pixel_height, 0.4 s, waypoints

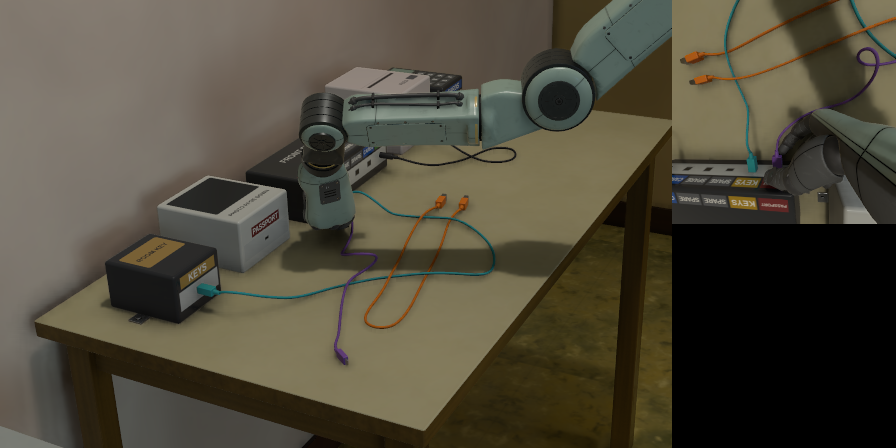R -58 756 1745, -24 36 90, 20 93 -32, 12, tips 31 39 151, 28 93 151, 7 49 77, -13 45 71. Base. Camera 805, -2 42 91, 100 5 0

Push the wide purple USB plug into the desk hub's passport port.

R321195050500500500488t488517494i500496500m500500500r500500500 B500500500
